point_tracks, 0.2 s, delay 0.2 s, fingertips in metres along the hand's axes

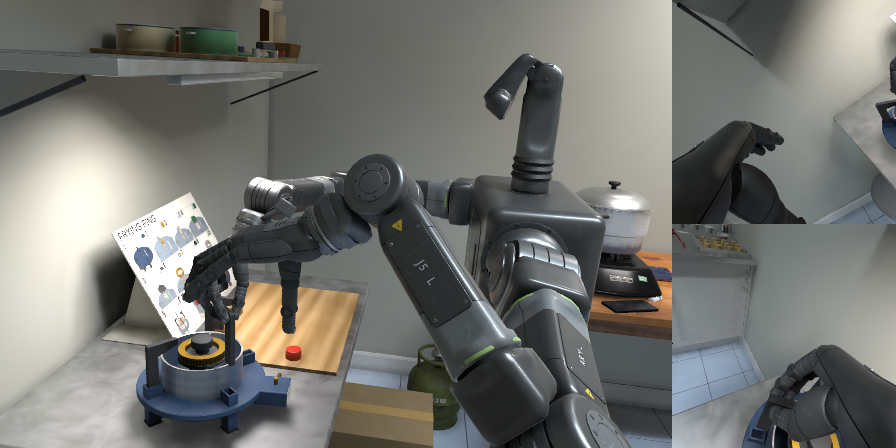R -185 153 960, 10 99 -3, -84 7 -54, 5, tips 15 36 124, 24 55 126, 7 57 125, -10 43 56, -22 42 51. L -110 98 675, -35 89 31, 92 38 -5, 96, tips 15 12 123, 21 -106 124, 4 -106 125, -13 -107 122, -28 -104 102. Base. Camera 1510, 5 -96 -28
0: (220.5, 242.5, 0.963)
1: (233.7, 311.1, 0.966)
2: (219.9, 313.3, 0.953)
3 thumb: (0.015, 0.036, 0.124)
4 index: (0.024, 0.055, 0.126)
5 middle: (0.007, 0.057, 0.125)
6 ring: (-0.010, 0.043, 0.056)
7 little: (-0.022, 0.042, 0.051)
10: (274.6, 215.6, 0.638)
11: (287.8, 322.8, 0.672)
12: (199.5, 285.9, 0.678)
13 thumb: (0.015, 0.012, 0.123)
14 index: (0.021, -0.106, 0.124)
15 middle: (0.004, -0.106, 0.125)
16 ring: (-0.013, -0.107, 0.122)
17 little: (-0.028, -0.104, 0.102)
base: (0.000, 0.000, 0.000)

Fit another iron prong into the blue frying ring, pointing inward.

0: (217.8, 267.5, 0.971)
1: (231.7, 334.9, 0.977)
2: (221.5, 337.5, 0.964)
3 thumb: (0.019, 0.053, 0.118)
4 index: (0.022, 0.046, 0.122)
5 middle: (0.005, 0.050, 0.122)
6 ring: (-0.011, 0.042, 0.056)
10: (274.8, 215.4, 0.639)
11: (287.8, 322.6, 0.673)
12: (199.6, 285.6, 0.678)
